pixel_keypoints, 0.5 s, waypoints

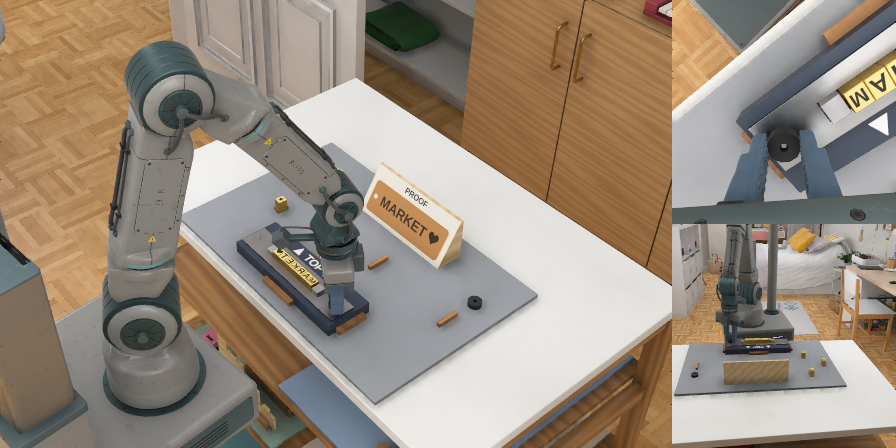R 0 128 1616, 0 75 66, -12 -66 74, 24. Camera 1218, 0 -75 -66

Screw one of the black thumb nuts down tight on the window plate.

R499534499494614508504608492
